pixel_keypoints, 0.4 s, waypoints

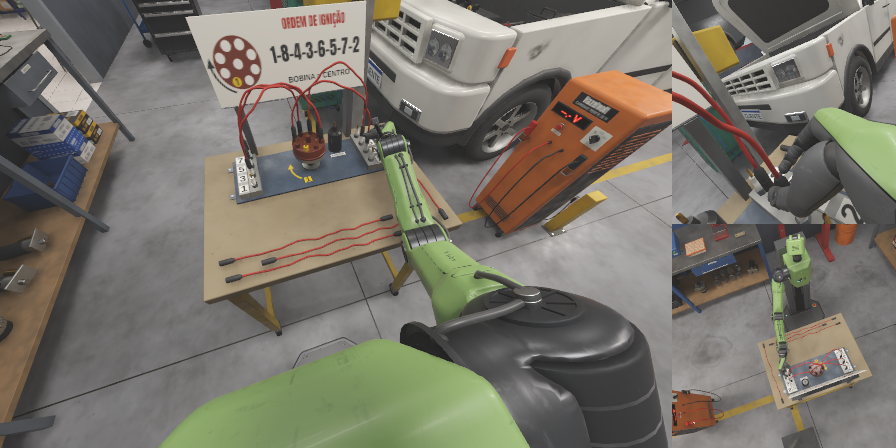R 120 -324 798, -55 -24 80, 74 -58 33, 9, tips 16 30 124, 15 64 125, 7 44 70, -10 40 64. Base. Head -18 56. Camera 599, 0 -56 -83

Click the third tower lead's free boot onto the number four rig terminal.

R558358500530365502534361498t500516496i503481495m500499502r500500500 B500500500
